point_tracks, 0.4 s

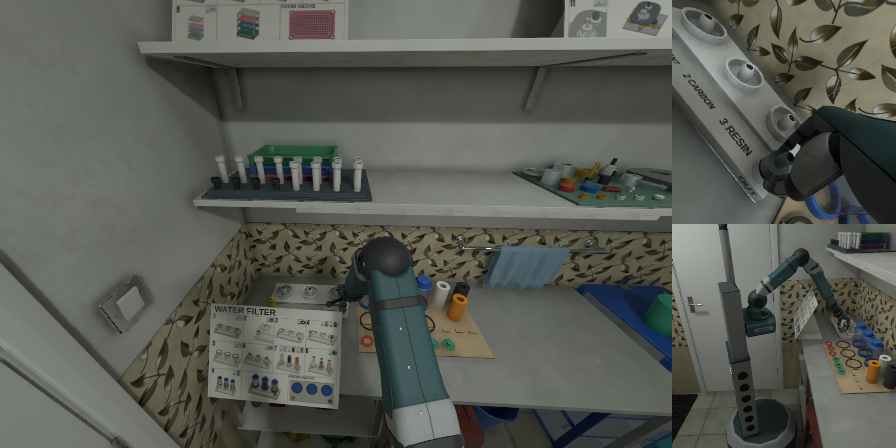R 28 344 949, 0 86 50, -16 -50 85, 19, tips 14 23 124, 15 69 125, 7 45 70. Base. Camera 847, 0 -86 -50
0: (342.0, 283.7, 0.888)
1: (342.4, 308.1, 0.932)
2: (340.7, 300.6, 0.966)
3: (0.014, 0.023, 0.124)
4: (0.015, 0.069, 0.125)
5: (0.007, 0.045, 0.070)
base: (0.000, 0.000, 0.000)

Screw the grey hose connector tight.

0: (342.0, 283.6, 0.888)
1: (342.3, 307.8, 0.933)
2: (340.8, 300.8, 0.964)
3: (-0.002, 0.026, 0.124)
4: (0.031, 0.067, 0.125)
